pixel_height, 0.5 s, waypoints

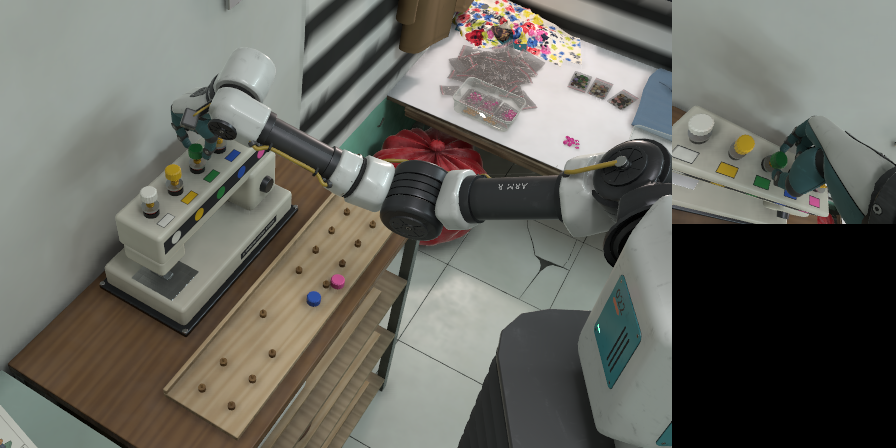R -169 940 989, 0 100 0, -79 0 62, 16, tips 13 25 124, 16 67 125, 6 45 64, -10 43 56, -22 41 51. Base. Camera 1207, 5 75 66, 100 -7 0

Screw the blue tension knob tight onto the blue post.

R230155287499498500497t502500501i499502500m500499508r500498507l500498507 B500500500
